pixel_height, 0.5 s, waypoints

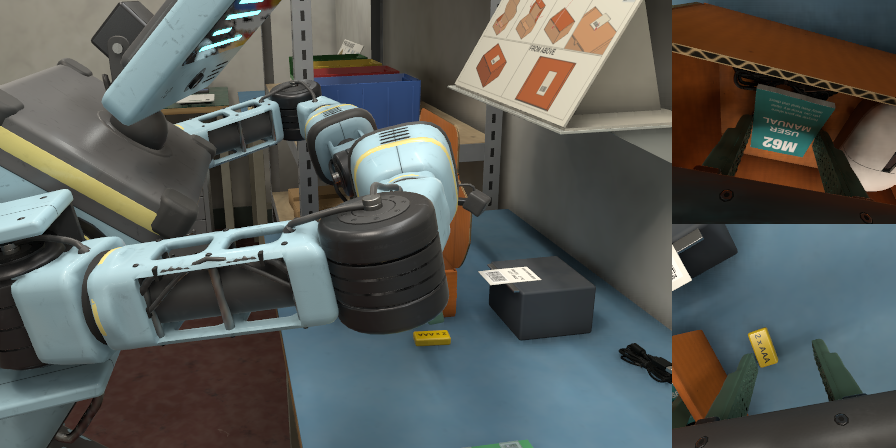R 118 399 825, 22 98 -1, -6 1 -100, 55. L 91 451 995, 29 96 4, -16 1 99, 60. Base. Camera 474, -1 32 95, 100 3 0

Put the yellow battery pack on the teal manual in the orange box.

R432302075499500500500 L399280034500500500515 B500500500
